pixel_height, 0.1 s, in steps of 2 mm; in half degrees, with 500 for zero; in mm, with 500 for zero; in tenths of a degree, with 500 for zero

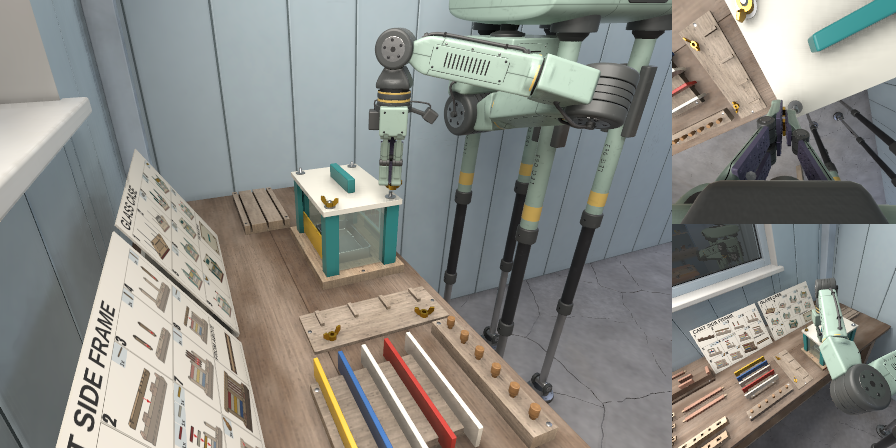R 109 294 796, 0 100 -1, 10 1 100, 3. Base. Camera 1252, 0 45 89, 100 1 0

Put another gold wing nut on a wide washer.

R388174478501503500497
